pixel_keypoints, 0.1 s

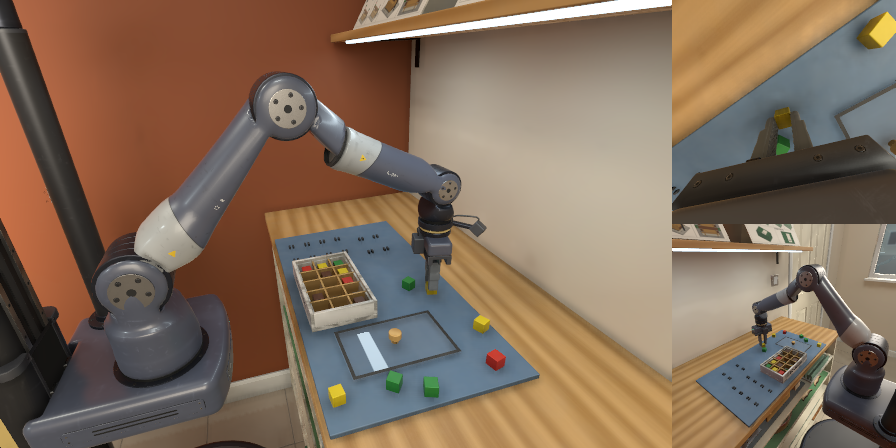R 211 126 821, 5 91 42, -2 42 -91, 22. Base. Camera 509, -5 -91 -42

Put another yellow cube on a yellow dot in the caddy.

R597508498592575494596588502 B500500500
